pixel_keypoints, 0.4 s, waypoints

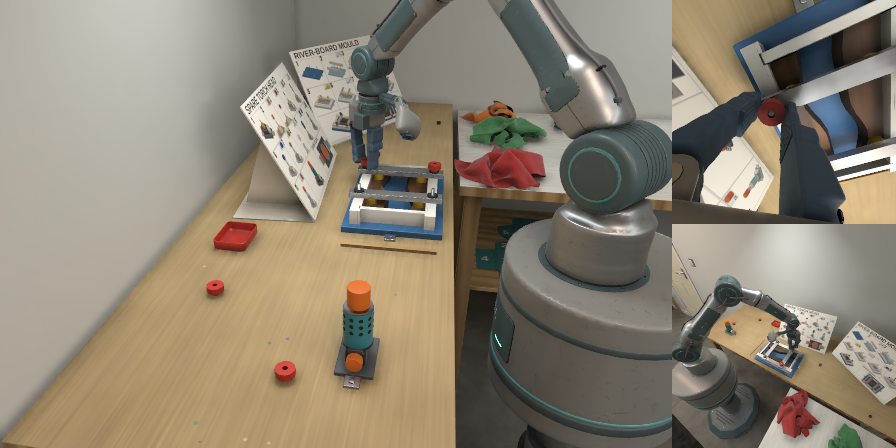R 87 -149 1366, 2 87 49, 66 36 -66, 30. Base. Camera 598, 0 -88 -48

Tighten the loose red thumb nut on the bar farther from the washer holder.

R530339500530407493528411505 B500500500
